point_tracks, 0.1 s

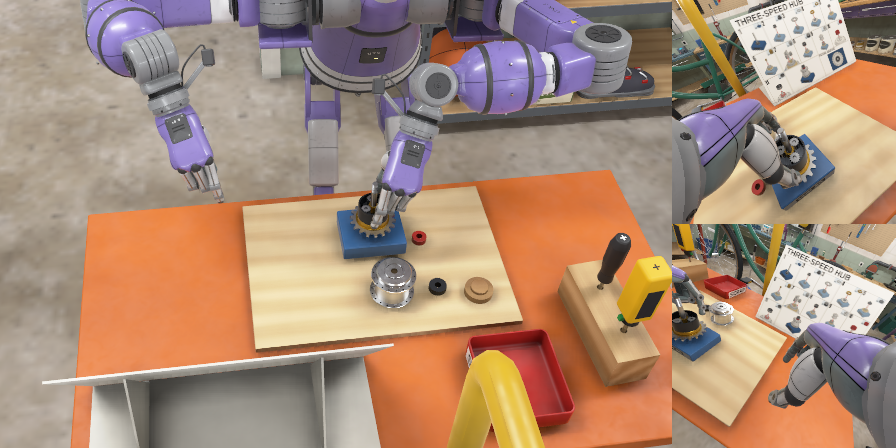R -197 -69 1338, 23 59 77, 27 73 -63, 34, tips 15 13 125, 15 81 126, 6 44 74, -10 40 66. L 70 -33 1387, -33 61 72, 8 -75 66, 43, tips 15 -7 124, 15 -86 125, 6 -44 69, -10 -40 62. Camera 1119, 2 -66 -75
0: (187.2, 130.5, 1.245)
1: (211.2, 169.1, 1.355)
2: (217.0, 192.0, 1.321)
3: (0.015, 0.013, 0.125)
4: (0.015, 0.081, 0.126)
5: (0.006, 0.044, 0.074)
6: (-0.010, 0.040, 0.066)
10: (404.1, 156.6, 1.301)
11: (377.0, 190.3, 1.408)
12: (375.4, 217.5, 1.367)
13: (0.015, -0.007, 0.124)
14: (0.015, -0.086, 0.125)
15: (0.006, -0.044, 0.069)
16: (-0.010, -0.040, 0.062)

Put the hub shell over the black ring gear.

0: (187.3, 130.4, 1.245)
1: (211.3, 168.9, 1.355)
2: (217.1, 192.0, 1.321)
3: (0.015, 0.014, 0.125)
5: (0.006, 0.044, 0.075)
10: (417.2, 156.4, 1.280)
11: (389.9, 187.9, 1.393)
12: (388.5, 222.4, 1.341)
13: (0.015, 0.004, 0.124)
14: (0.015, -0.097, 0.125)
15: (0.006, -0.043, 0.074)
16: (-0.010, -0.040, 0.065)
